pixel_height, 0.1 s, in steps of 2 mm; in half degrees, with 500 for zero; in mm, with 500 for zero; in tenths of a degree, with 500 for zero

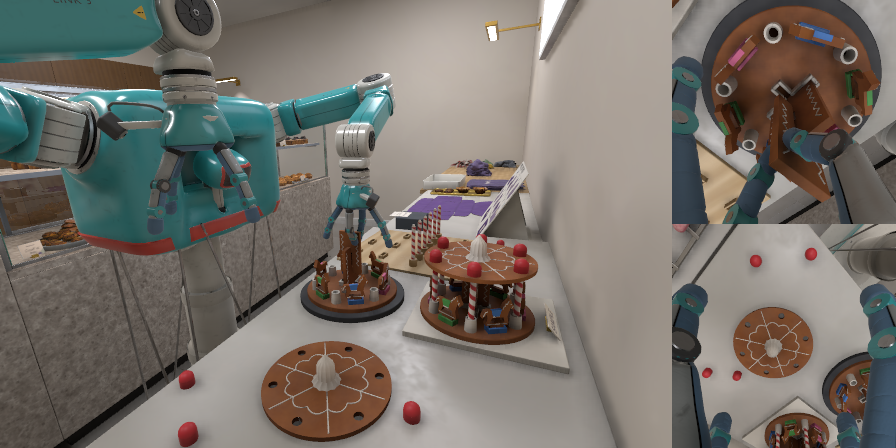R -168 88 412, 0 100 0, 46 0 89, 126, tips 0 -73 123, 72 0 123, 0 72 123, -72 0 123. L 35 234 707, -2 100 2, -45 1 -89, 3, tips 0 8 123, 75 0 122, 0 -8 123, -75 0 122. Base. Camera 1224, -1 27 96, 100 5 0

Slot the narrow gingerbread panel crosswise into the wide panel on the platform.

R207209568 L356242490500500500497t500492495i500500500m500512493r500500500 B500500500
